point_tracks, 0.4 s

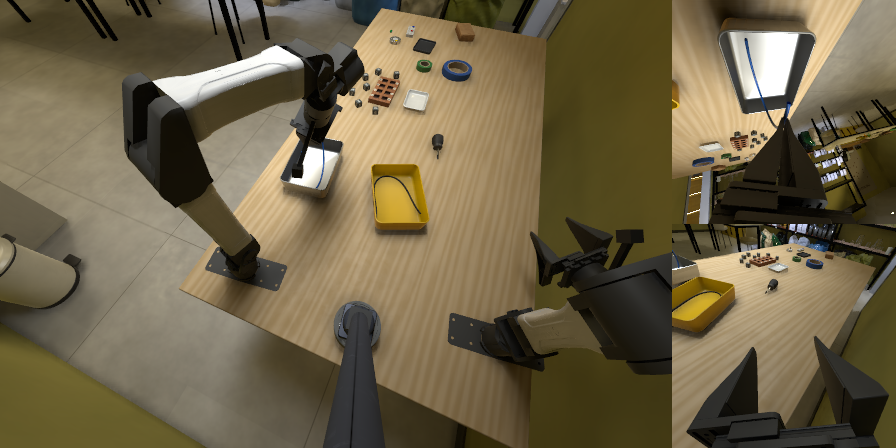R 466 11 562, -19 -63 75, 91 -40 -11, 75. L -73 -201 647, -15 -7 99, -89 -43 -16, 3. Camera 628, 0 -49 -87
0: (605.5, 271.2, 0.472)
1: (529.7, 237.1, 0.568)
2: (573.8, 219.3, 0.557)
10: (307.5, 127.9, 0.529)
11: (301.2, 139.7, 0.646)
12: (309.5, 144.1, 0.649)

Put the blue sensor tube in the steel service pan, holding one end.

0: (605.5, 271.2, 0.472)
1: (529.6, 237.1, 0.568)
2: (573.8, 219.3, 0.557)
10: (308.0, 146.6, 0.587)
11: (297.0, 152.8, 0.699)
12: (303.3, 157.0, 0.705)
